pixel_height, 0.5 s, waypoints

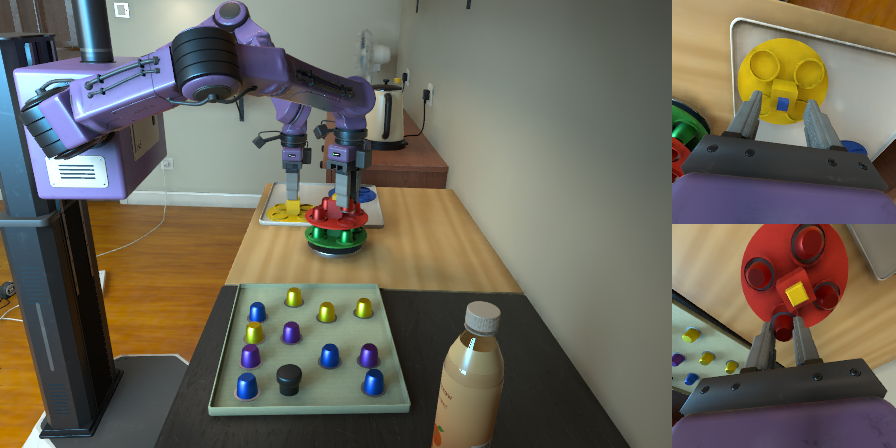R 37 356 997, 0 100 0, 56 0 83, 26. L -98 421 1228, -1 100 0, -1 0 100, 56. Base. Camera 490, 1 38 92, 100 -3 0

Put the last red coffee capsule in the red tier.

R347212101500500500498 L292203031500500500500 B500500500
